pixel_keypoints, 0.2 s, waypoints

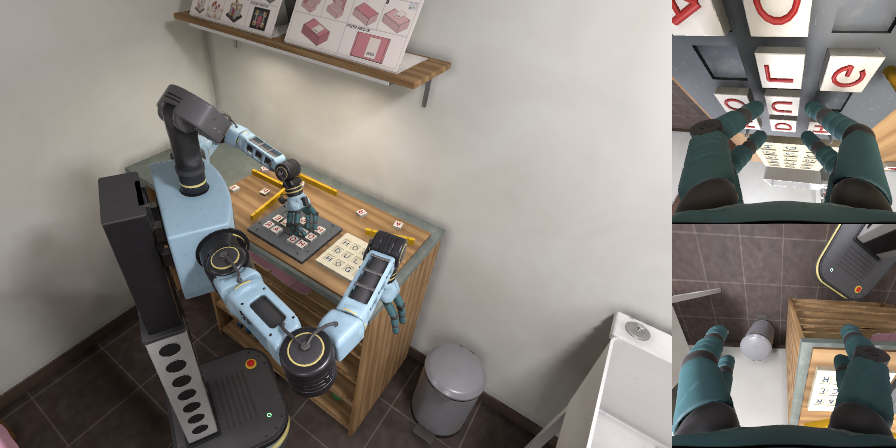R 102 223 1001, -5 77 64, -83 -39 40, 112, tips 19 -66 131, 19 66 131, -19 66 131, -19 -66 131. L -108 19 1405, 25 91 32, 62 -40 67, 41, tips 19 29 131, 19 -28 131, -19 -27 131, -19 28 131. Base. Camera 967, 5 -77 -64

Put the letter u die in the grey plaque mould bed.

R545581500t500500500i500500500m500500500r500500500 L461453493475495492466505497t500500500i500500500m500500500r500500500 B500500500
